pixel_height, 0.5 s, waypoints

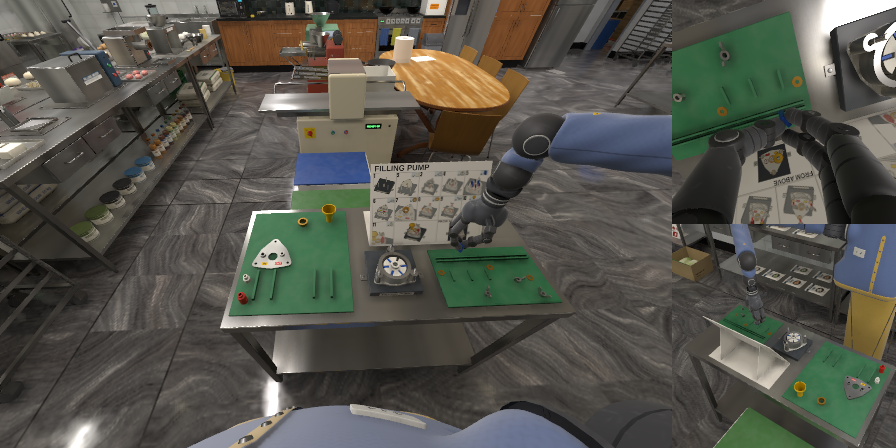R 400 597 475, -5 100 2, -95 -5 31, 0, tips 0 -9 176, 15 10 178, -15 7 176. Base. Camera 721, 0 73 68, 100 1 0

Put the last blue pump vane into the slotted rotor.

R427244126501569505500t500505498i500493497m500500500 B500500500
